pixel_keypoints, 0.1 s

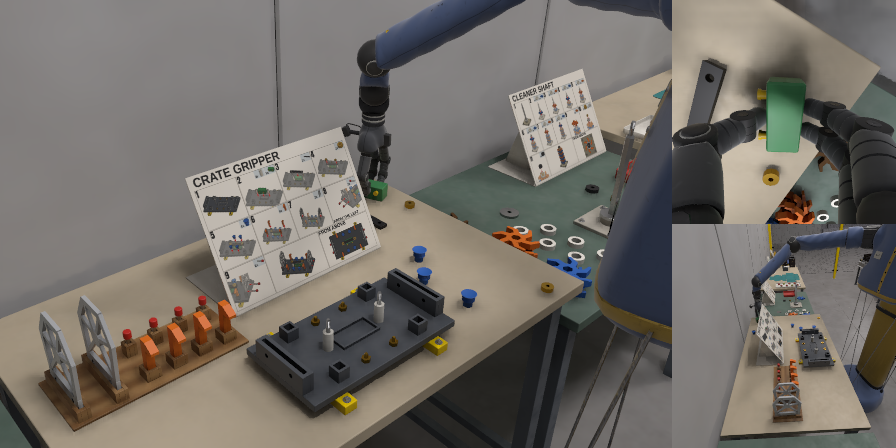R 93 -109 1946, -1 86 52, 43 -46 77, 36, tips 0 -30 176, 15 29 177, -15 29 178. Base. Camera 919, 1 -86 -50

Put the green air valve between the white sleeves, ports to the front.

R535378500530443503536434497t500519493i500485495m500484495 B500500500
